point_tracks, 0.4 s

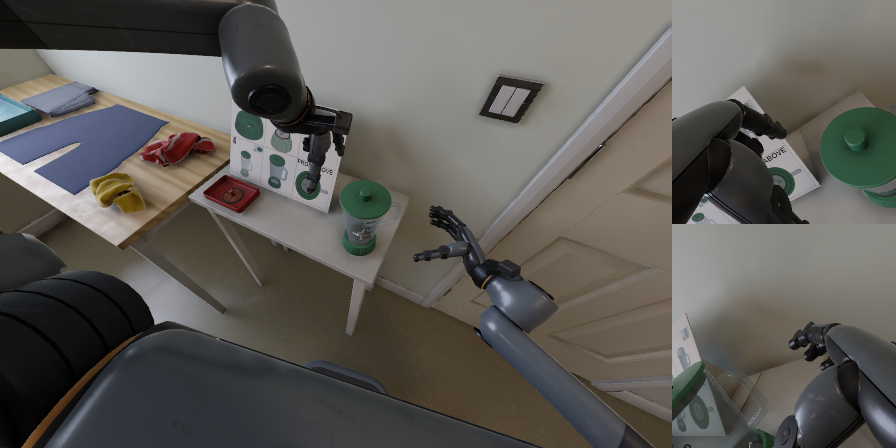R 211 24 546, -86 -16 48, 44 -72 54, 96, tips 18 -24 118, 31 121 113, 6 123 115, -20 122 111. L -22 -113 445, 0 61 79, -36 74 -57, 71, tips 17 13 122, 29 -105 124, 6 -44 75, -13 -40 67. Base. Camera 576, 0 -60 -80
0: (482.3, 243.2, 0.489)
1: (417.7, 252.0, 0.514)
2: (428.6, 215.9, 0.577)
3: (0.018, -0.024, 0.118)
4: (0.031, 0.121, 0.113)
5: (0.006, 0.123, 0.115)
6: (-0.020, 0.122, 0.111)
10: (320.6, 101.3, 0.350)
11: (313.9, 179.7, 0.419)
12: (332.2, 151.6, 0.471)
13: (0.017, 0.013, 0.122)
14: (0.029, -0.105, 0.124)
15: (0.006, -0.044, 0.075)
16: (-0.013, -0.040, 0.067)
base: (0.000, 0.000, 0.000)

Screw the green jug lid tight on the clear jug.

0: (482.5, 243.3, 0.490)
1: (418.0, 252.0, 0.515)
2: (428.9, 216.1, 0.579)
3: (0.017, -0.030, 0.114)
5: (0.006, 0.123, 0.114)
10: (318.7, 100.0, 0.349)
11: (311.8, 178.9, 0.417)
12: (330.2, 151.1, 0.470)
